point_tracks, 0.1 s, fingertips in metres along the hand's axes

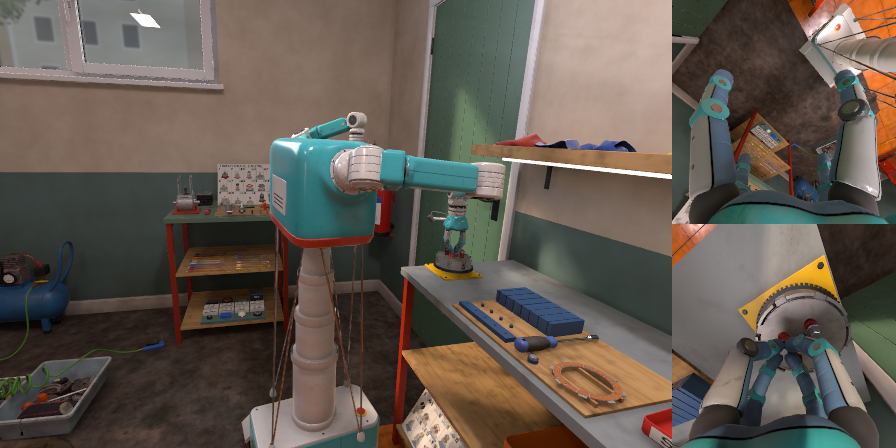R 420 89 1282, -2 97 24, 88 -10 47, 6, tips 0 -9 122, 11 0 122, 0 10 122, -11 0 122. L 85 -238 1591, -3 97 24, 36 23 -90, 126, tips 0 73 123, 73 0 123, 0 -73 123, -73 0 123. Base. Camera 482, 3 -97 -24
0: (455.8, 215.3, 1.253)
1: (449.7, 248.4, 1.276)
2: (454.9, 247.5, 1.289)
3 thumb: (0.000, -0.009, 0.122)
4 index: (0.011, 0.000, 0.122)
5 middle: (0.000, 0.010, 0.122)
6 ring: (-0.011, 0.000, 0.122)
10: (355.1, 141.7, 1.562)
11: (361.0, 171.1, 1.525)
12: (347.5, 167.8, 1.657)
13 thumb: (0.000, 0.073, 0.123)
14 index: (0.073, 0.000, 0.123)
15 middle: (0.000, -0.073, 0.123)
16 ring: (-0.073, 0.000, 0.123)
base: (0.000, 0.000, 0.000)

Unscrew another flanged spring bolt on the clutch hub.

0: (455.5, 216.0, 1.254)
1: (451.2, 249.3, 1.275)
2: (452.8, 247.9, 1.291)
3 thumb: (0.000, 0.006, 0.112)
4 index: (-0.013, 0.000, 0.106)
5 middle: (0.000, -0.012, 0.107)
6 ring: (0.013, 0.000, 0.106)
10: (355.1, 141.7, 1.562)
11: (361.1, 171.1, 1.525)
12: (347.6, 167.8, 1.657)
